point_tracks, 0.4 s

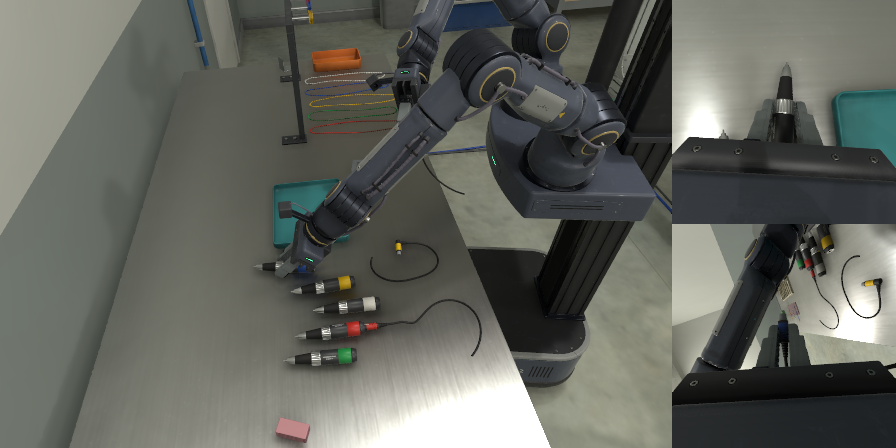R 130 -176 899, -20 90 -39, 29 44 85, 11. L -112 87 960, -60 56 57, 3 -70 72, 26. Camera 1592, -5 -72 -70
0: (409.7, 85.8, 0.946)
1: (400.0, 128.6, 0.886)
2: (402.6, 138.0, 0.912)
10: (314.8, 233.3, 0.892)
11: (283.1, 256.2, 0.977)
12: (280.5, 272.8, 0.944)

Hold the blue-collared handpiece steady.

0: (409.7, 85.8, 0.946)
1: (400.5, 130.3, 0.890)
2: (402.3, 136.4, 0.907)
10: (315.4, 231.6, 0.888)
11: (282.8, 259.3, 0.964)
12: (281.7, 266.7, 0.949)
